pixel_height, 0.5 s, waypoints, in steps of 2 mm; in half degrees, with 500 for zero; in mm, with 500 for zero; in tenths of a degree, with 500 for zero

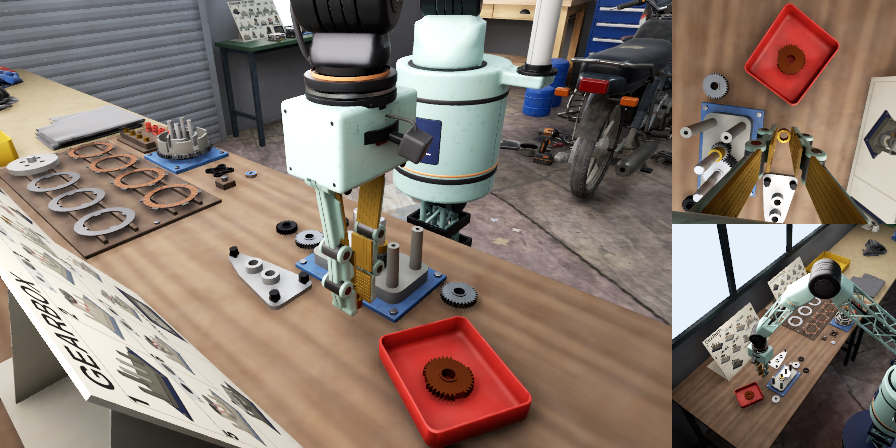R 10 355 447, 0 100 -1, -69 -1 -72, 22. Base. Camera 1245, -2 50 86, 100 3 0

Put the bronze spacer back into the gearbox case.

R355205485501500500478 B500499500
